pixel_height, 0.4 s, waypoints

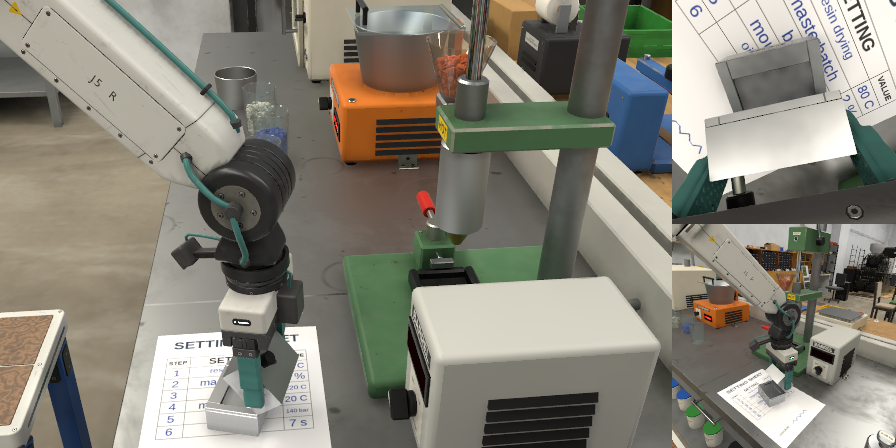R -76 533 600, 3 100 -1, 19 0 98, 80. Camera 569, 0 50 87, 100 0 0

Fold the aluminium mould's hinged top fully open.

R272371032506500534490
